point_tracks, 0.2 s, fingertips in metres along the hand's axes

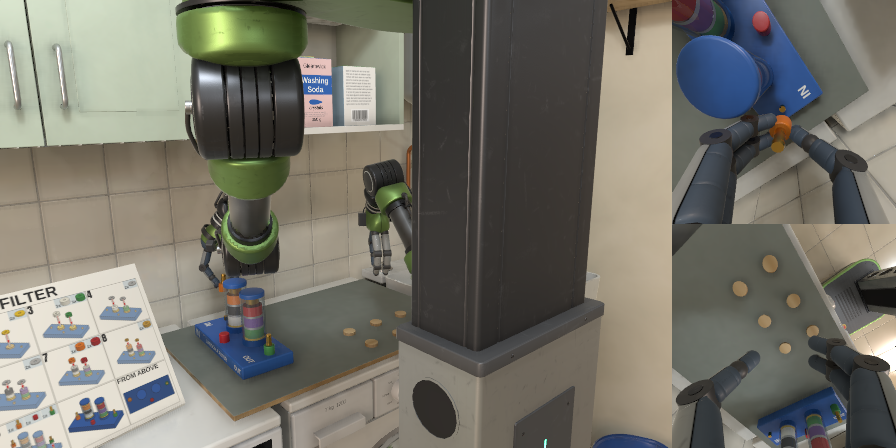R 103 101 1233, 3 98 21, 14 20 -97, 52, tips 0 -35 145, 12 34 147, -12 34 146. L -291 148 1272, 3 98 20, -99 0 13, 12, tips 0 13 144, 12 -16 146, -12 -15 147. Base. Camera 546, -3 -98 -21
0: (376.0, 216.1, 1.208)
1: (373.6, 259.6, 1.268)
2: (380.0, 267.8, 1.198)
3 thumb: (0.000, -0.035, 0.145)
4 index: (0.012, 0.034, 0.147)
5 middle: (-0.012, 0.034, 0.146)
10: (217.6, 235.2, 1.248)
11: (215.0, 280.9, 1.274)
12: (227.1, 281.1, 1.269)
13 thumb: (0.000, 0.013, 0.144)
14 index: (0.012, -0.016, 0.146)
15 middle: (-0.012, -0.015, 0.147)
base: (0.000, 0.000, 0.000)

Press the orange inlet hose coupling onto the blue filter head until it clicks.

0: (376.0, 216.1, 1.208)
1: (373.5, 259.6, 1.269)
2: (380.0, 267.9, 1.198)
4 index: (0.012, 0.035, 0.147)
5 middle: (-0.012, 0.035, 0.146)
10: (218.8, 247.6, 1.256)
11: (218.5, 292.7, 1.282)
12: (226.0, 292.8, 1.280)
13 thumb: (0.000, -0.009, 0.132)
14 index: (0.012, 0.003, 0.138)
15 middle: (-0.012, 0.007, 0.137)
